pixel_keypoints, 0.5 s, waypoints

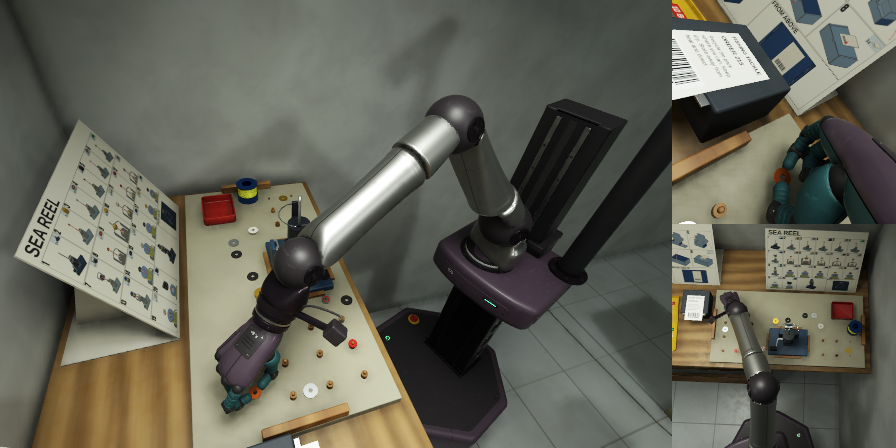R -132 274 564, -7 78 62, -67 43 -60, 6, tips 18 32 106, 18 61 108, 6 44 66, -10 41 59, -22 41 53. Base. Camera 1484, 9 -76 -64

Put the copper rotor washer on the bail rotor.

R431548552439621540429629549t501502498i501497498m500500500r500500500l501500500
